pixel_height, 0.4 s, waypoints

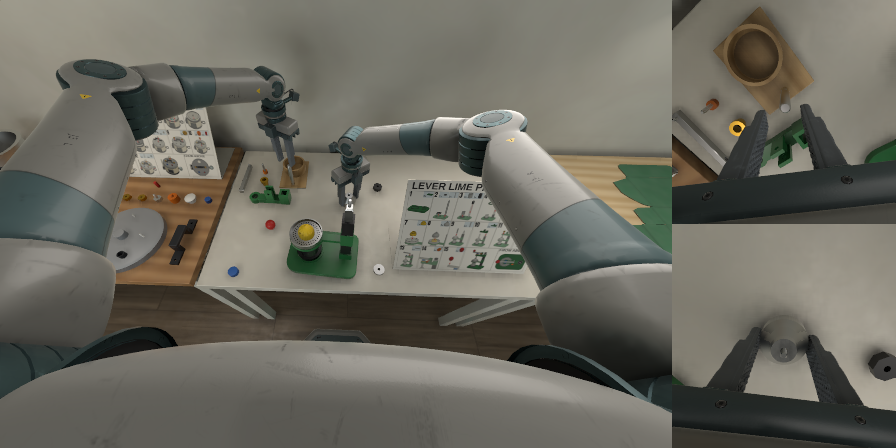R 50 682 544, 0 100 0, 82 0 57, 57. L -181 567 631, 0 100 0, 86 0 -52, 42. Base. Camera 704, 0 85 53, 100 0 0

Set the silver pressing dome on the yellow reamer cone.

R347194049500500500490 L285159137 B500500500
